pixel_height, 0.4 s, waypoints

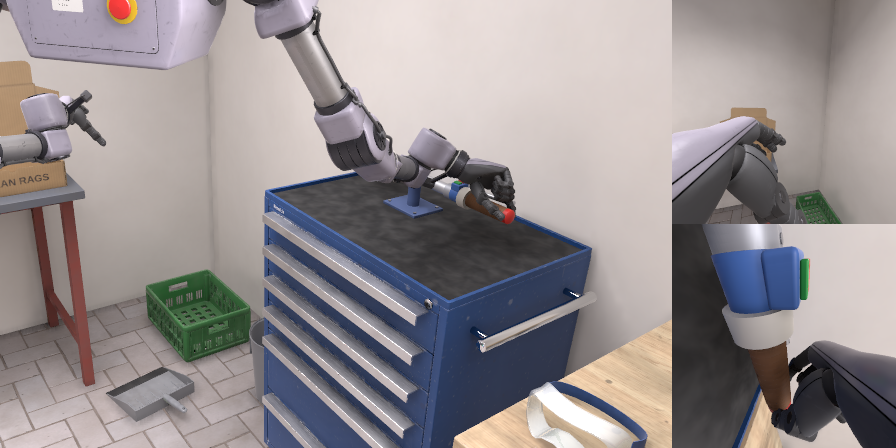R 399 548 1341, 44 62 -65, 86 -8 51, 13, tips 11 28 124, 22 67 126, 5 45 63, -12 43 56, -28 41 51. L -554 443 1509, 36 67 65, 61 36 -71, 96, tips 15 12 123, 26 -105 124, 5 -106 125, -16 -106 122, -40 -102 103. Base. Camera 638, 2 40 92, 100 -5 0

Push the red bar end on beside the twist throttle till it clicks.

R502211091504499496487t508537484i497464482m500500500r500500500l500500500 L089125196500500500500 B500500500
